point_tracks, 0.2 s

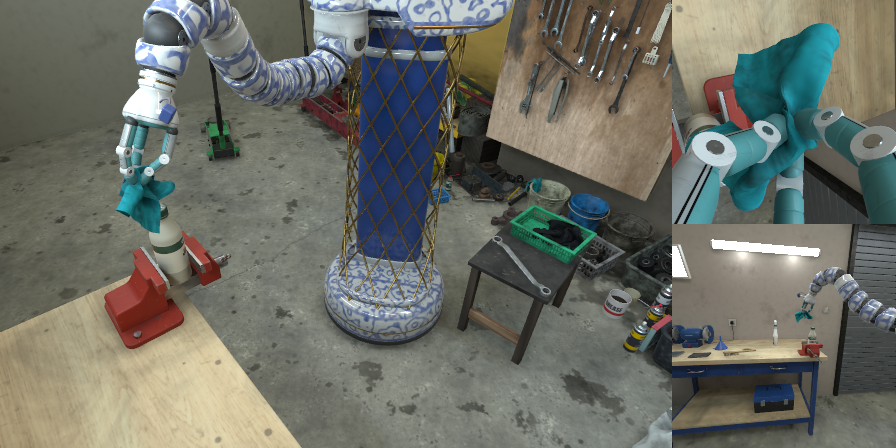R -341 -83 787, -23 96 13, -97 -21 -15, 5, tips 0 -3 148, 11 8 148, -10 10 147. Camera 779, 0 -80 -60
0: (152.1, 107.0, 0.772)
1: (147.0, 177.1, 0.789)
2: (132.3, 173.8, 0.785)
3: (0.000, -0.003, 0.148)
4: (0.011, 0.008, 0.148)
5: (-0.010, 0.010, 0.147)

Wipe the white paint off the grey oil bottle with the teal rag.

0: (151.0, 107.0, 0.802)
1: (155.9, 176.4, 0.824)
2: (124.5, 169.7, 0.816)
3: (0.000, 0.026, 0.127)
4: (-0.023, -0.013, 0.119)
5: (0.021, -0.013, 0.120)
